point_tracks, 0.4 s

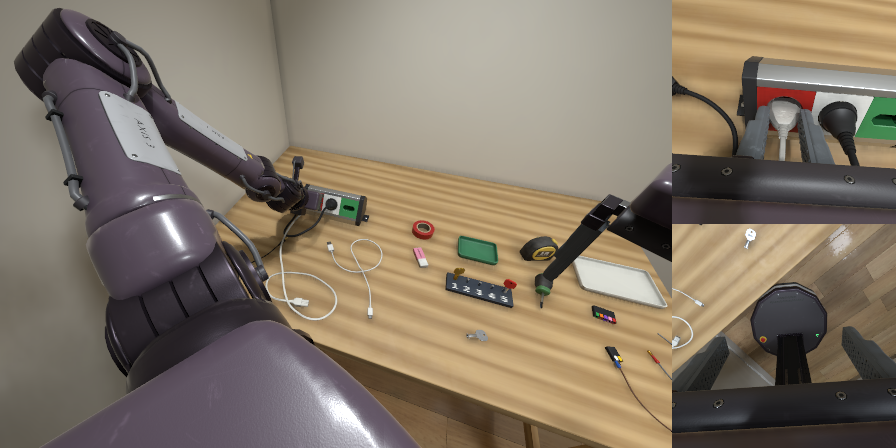R 260 78 238, 0 71 70, 59 57 -57, 110. L -71 -72 814, 24 -2 97, 95 23 -23, 27. Camera 585, 0 -71 -70
0: (790.9, 211.0, 0.153)
1: (551.6, 263.8, 0.275)
2: (735.4, 377.9, 0.201)
10: (296.5, 196.3, 0.698)
11: (318.8, 201.0, 0.809)
12: (304.3, 197.7, 0.820)

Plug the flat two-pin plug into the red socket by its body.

0: (780.2, 206.2, 0.158)
1: (549.1, 260.7, 0.279)
2: (728.9, 371.3, 0.204)
10: (295.5, 195.8, 0.689)
11: (320.3, 200.8, 0.798)
12: (301.6, 196.7, 0.812)
